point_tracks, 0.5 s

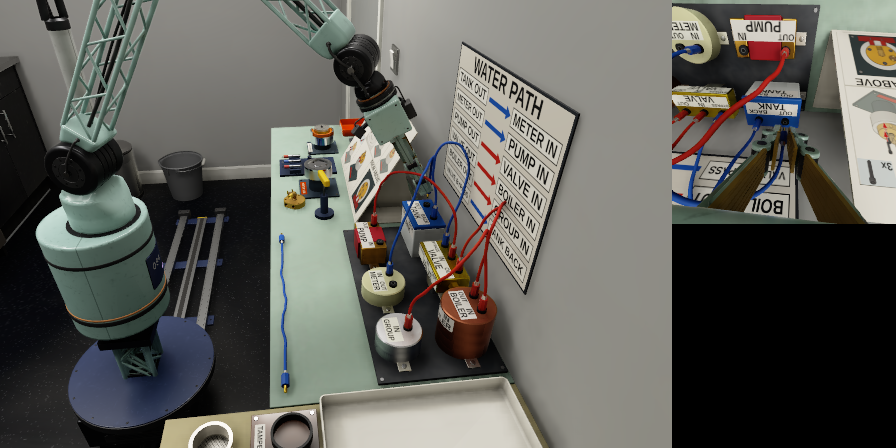R 213 -101 1128, 50 72 48, -1 -54 84, 13. Camera 701, 0 -84 -55
0: (400.6, 142.7, 1.071)
1: (422.7, 185.3, 1.114)
2: (420.4, 178.9, 1.142)

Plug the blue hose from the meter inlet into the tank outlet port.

0: (400.0, 148.1, 1.079)
1: (421.6, 188.8, 1.128)
2: (420.2, 185.0, 1.144)
